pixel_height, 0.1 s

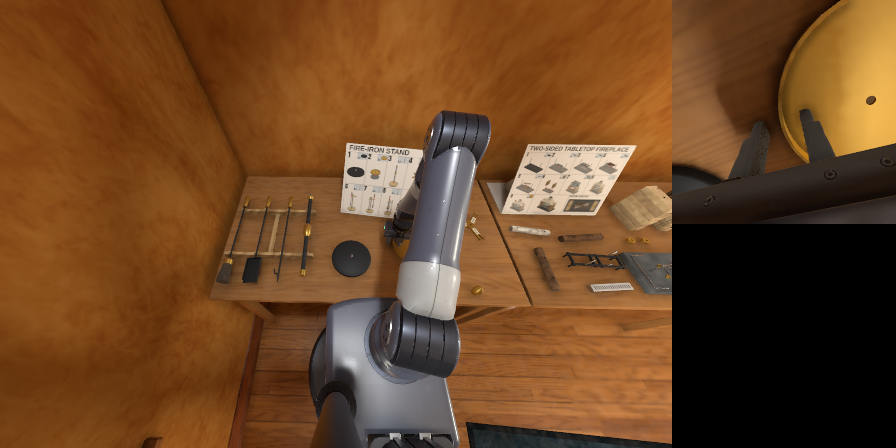R 238 820 435, 0 100 0, 99 0 -14, 35. Base. Head 0 57. Camera 835, 0 84 54, 100 0 0

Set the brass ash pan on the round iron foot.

R393242015500500500465 B500500500
